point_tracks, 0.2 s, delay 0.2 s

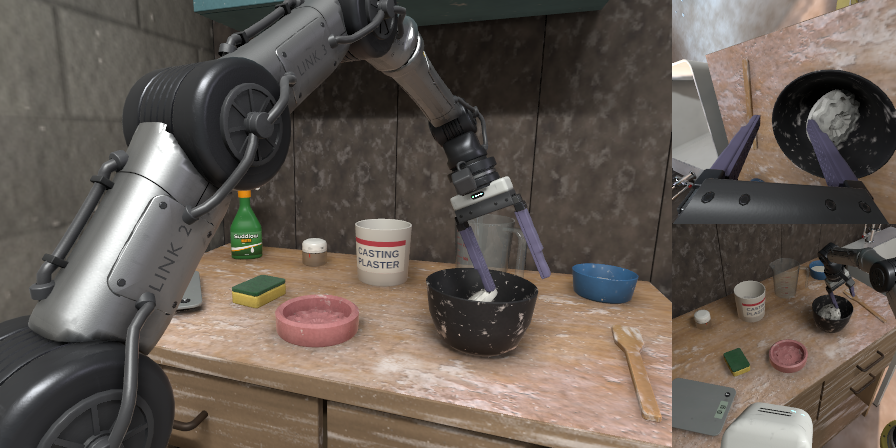R 257 75 617, 36 93 -5, -76 32 56, 67. Camera 1161, 0 -98 -20
0: (482.2, 197.6, 0.622)
1: (545.3, 267.0, 0.592)
2: (484.7, 282.6, 0.641)

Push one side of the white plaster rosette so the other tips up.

0: (476.4, 194.0, 0.626)
1: (538.7, 263.0, 0.596)
2: (478.5, 278.7, 0.645)
